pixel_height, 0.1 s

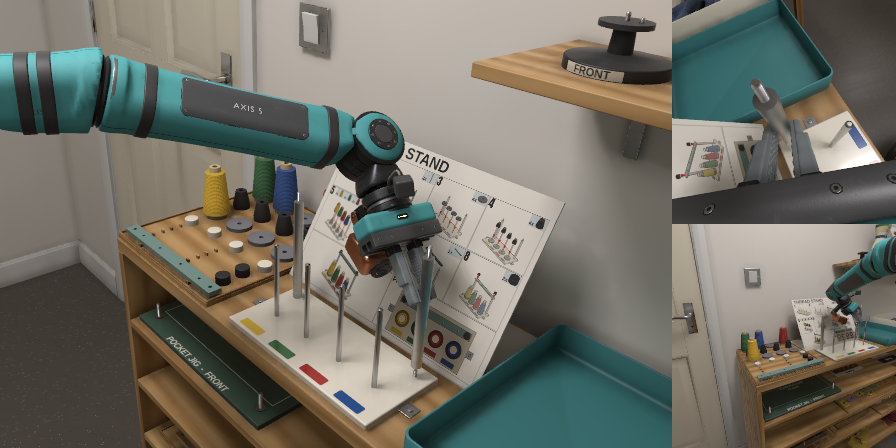R 136 499 771, 34 71 -62, -88 0 -48, 15. Camera 648, 2 46 89, 100 -4 0

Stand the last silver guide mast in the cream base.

R419294147500500500493
